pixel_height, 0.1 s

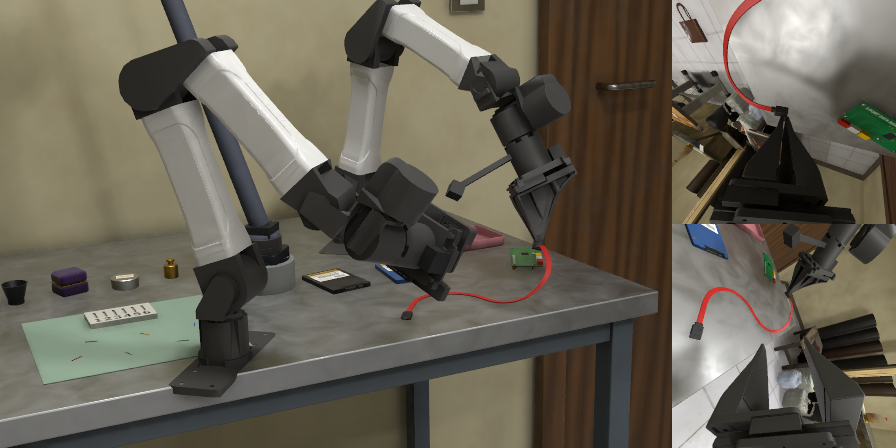R 124 329 1246, 68 32 66, 43 -90 -1, 50. L 295 378 1435, 40 86 -32, 0 35 94, 4. Camera 457, -1 24 97, 100 4 0

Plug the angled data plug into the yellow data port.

R440234128494491488496 L526229084490493510497
